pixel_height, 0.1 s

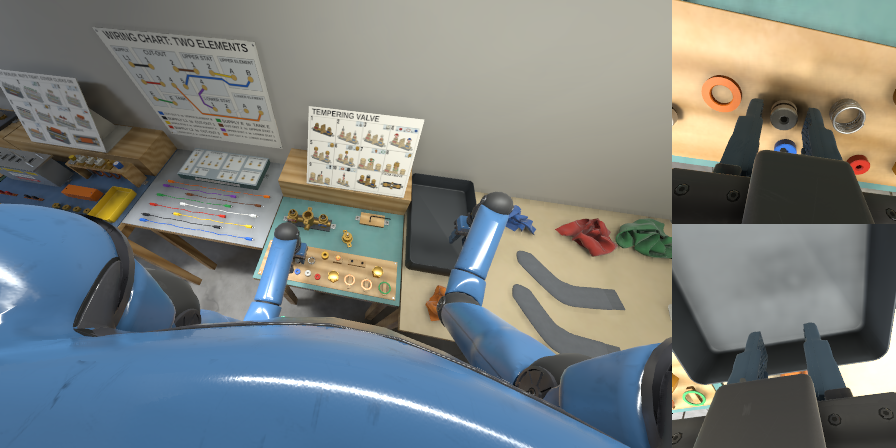R 448 741 357, 0 100 0, 98 0 -19, 36. L -157 860 329, 0 100 0, 98 0 -18, 38. Base. Head 11 60. Camera 882, 0 87 50, 100 0 0

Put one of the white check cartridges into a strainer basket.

R457239141 L296258022500500500482 B500500500 E500500
